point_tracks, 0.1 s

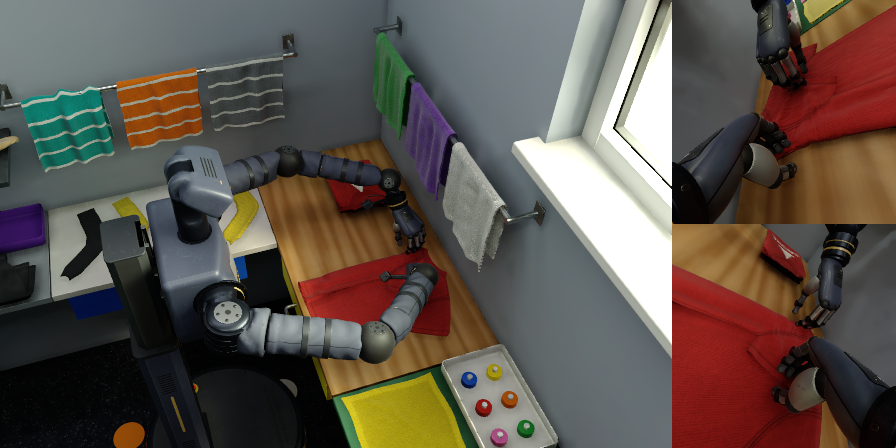R 220 196 1982, 0 69 73, 3 -73 69, 22, tips 15 28 124, 21 65 125, 4 66 125, -13 66 122, -27 68 109. L 212 70 2102, 0 69 72, -62 -57 54, 24, tips 15 -28 124, 21 -67 126, 3 -66 126, -12 -65 122, -28 -67 109. Base. Camera 2397, -1 -69 -73
0: (413.5, 263.5, 1.895)
1: (410.4, 295.6, 1.968)
2: (409.8, 284.2, 1.997)
3: (0.015, 0.028, 0.124)
4: (0.021, 0.065, 0.125)
5: (0.004, 0.066, 0.125)
6: (-0.013, 0.066, 0.122)
7: (-0.027, 0.068, 0.109)
10: (406.2, 218.6, 2.015)
11: (398.5, 241.3, 2.114)
12: (408.0, 249.5, 2.091)
13: (0.015, -0.028, 0.124)
14: (0.021, -0.067, 0.126)
15: (0.003, -0.066, 0.126)
16: (-0.012, -0.065, 0.122)
17: (-0.028, -0.067, 0.109)
base: (0.000, 0.000, 0.000)

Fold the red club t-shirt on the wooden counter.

0: (413.7, 261.7, 1.890)
1: (410.7, 293.9, 1.962)
2: (410.0, 282.6, 1.991)
5: (0.004, 0.065, 0.125)
10: (406.1, 216.4, 2.008)
11: (398.5, 239.3, 2.107)
12: (408.0, 247.4, 2.084)
14: (0.021, -0.066, 0.126)
15: (0.004, -0.066, 0.126)
16: (-0.012, -0.065, 0.121)
17: (-0.028, -0.068, 0.109)
